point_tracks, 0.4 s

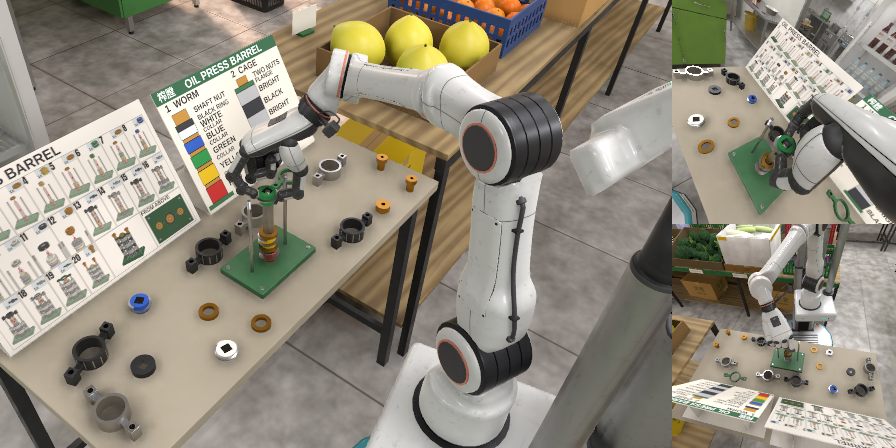R -135 -49 1206, -7 84 54, -100 -9 1, 21, tips 24 38 155, 24 96 156, 9 64 89, -14 61 80, -31 59 72. Base. Camera 959, 6 -74 -67
0: (267.6, 143.3, 1.141)
1: (277.1, 199.3, 1.206)
2: (256.5, 197.4, 1.206)
3: (0.024, 0.038, 0.155)
4: (0.024, 0.096, 0.156)
5: (0.009, 0.064, 0.089)
6: (-0.014, 0.061, 0.080)
7: (-0.031, 0.059, 0.072)
base: (0.000, 0.000, 0.000)

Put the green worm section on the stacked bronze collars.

0: (267.7, 150.2, 1.152)
1: (273.3, 204.9, 1.217)
2: (260.5, 203.7, 1.217)
3: (0.025, 0.053, 0.149)
4: (0.027, 0.080, 0.149)
6: (-0.015, 0.061, 0.080)
7: (-0.030, 0.059, 0.073)
